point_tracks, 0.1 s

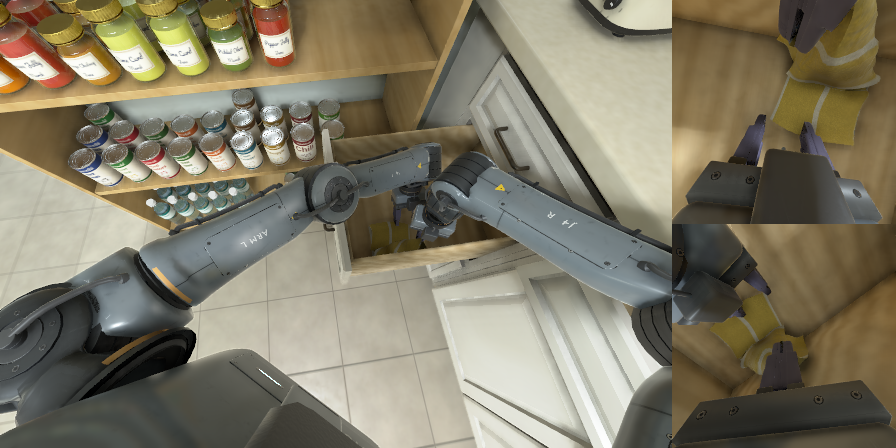R 246 31 643, 8 38 92, 94 28 -19, 2. L 232 -16 749, 11 70 71, -99 16 -1, 50. Base. Head 31 69. Camera 1184, 0 -36 -93
0: (434.5, 216.5, 0.532)
1: (416.7, 232.6, 0.645)
2: (424.5, 234.8, 0.640)
10: (408.9, 189.2, 0.664)
11: (394.1, 219.8, 0.749)
12: (414.8, 216.4, 0.749)
base: (0.000, 0.000, 0.000)
head: (0.548, 1.201)

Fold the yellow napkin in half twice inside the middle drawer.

0: (434.4, 216.5, 0.532)
1: (416.9, 232.6, 0.645)
2: (424.1, 234.7, 0.641)
10: (409.4, 193.1, 0.674)
11: (394.0, 223.0, 0.758)
12: (414.7, 220.7, 0.757)
